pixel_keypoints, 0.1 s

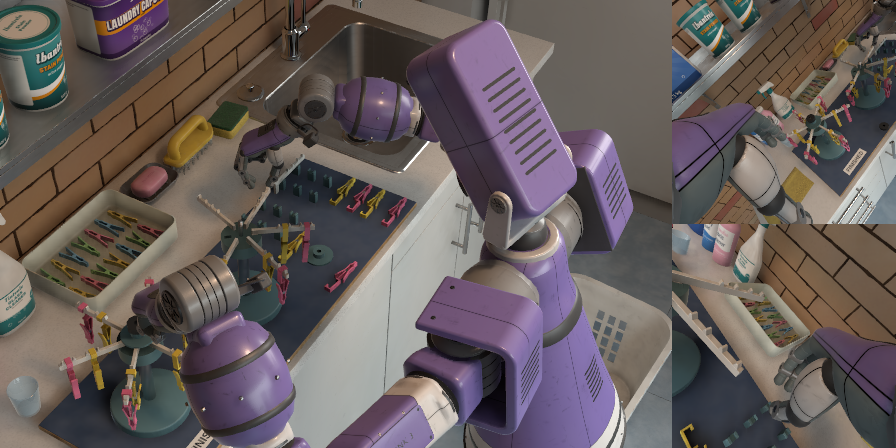R -148 -84 2026, -3 74 67, -100 -7 3, 19, tips 15 30 124, 23 64 125, 6 64 125, -10 41 66. L -205 156 1340, -1 73 68, 62 54 -57, 90, tips 15 6 124, 23 -99 125, 6 -99 125, -10 -40 66. Base. Camera 1477, 1 -73 -68

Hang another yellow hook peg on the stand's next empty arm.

R436378507446452506427447508t500500500i500500500m500500500r500500500 L333583500366720499319640501t500500500i500500500m500500501r500500500 B500500500
